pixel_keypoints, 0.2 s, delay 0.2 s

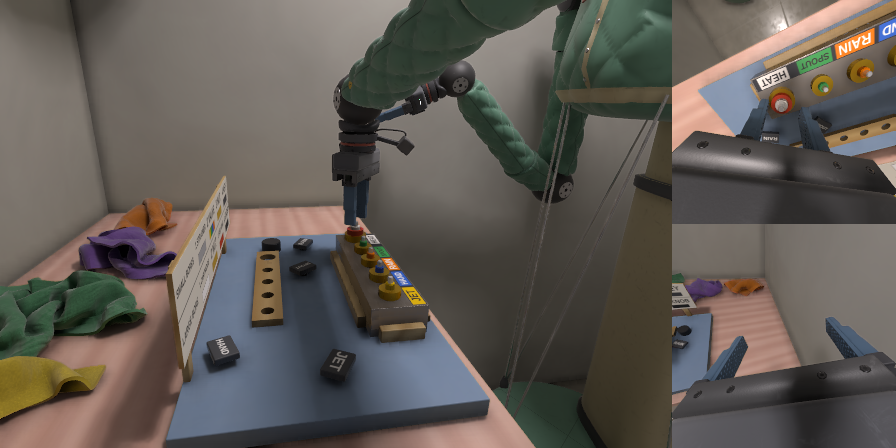R 115 -306 1017, -92 29 28, 5 -61 79, 110. L 38 -17 717, -1 95 31, -44 28 -85, 43. Camera 322, 1 -95 -31

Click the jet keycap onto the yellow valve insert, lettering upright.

R585303499 L519376369508494362525477390
